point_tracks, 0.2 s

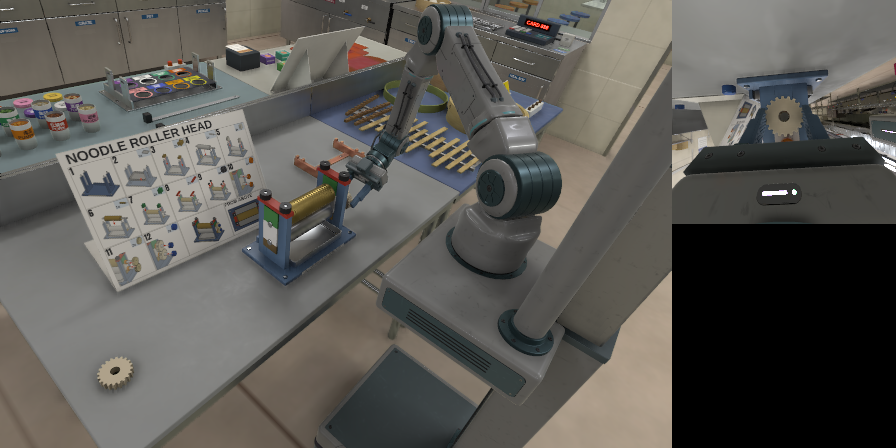R 26 -72 1118, -63 74 -24, 75 48 -45, 50. Base. Camera 717, 12 -77 -63
0: (371.0, 165.8, 1.148)
1: (334.8, 191.0, 1.134)
2: (354.3, 202.7, 1.102)
base: (0.000, 0.000, 0.000)

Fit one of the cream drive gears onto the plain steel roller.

0: (368.0, 167.6, 1.138)
1: (332.3, 193.6, 1.123)
2: (350.2, 204.4, 1.094)
